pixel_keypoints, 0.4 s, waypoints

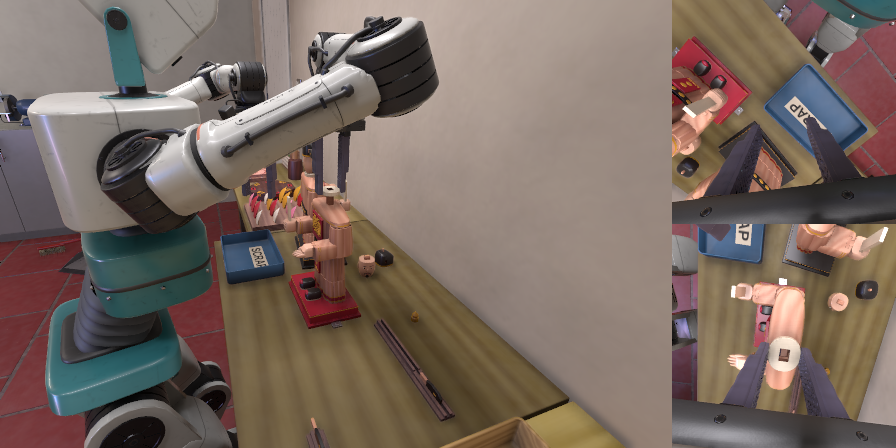R -12 -79 746, -2 91 41, 94 -12 32, 39. L -189 -79 859, -1 91 41, -96 -12 24, 57. Base. Camera 518, 1 -91 -41

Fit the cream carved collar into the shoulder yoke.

R494368509482454510504451505 L418378500408449499437454500
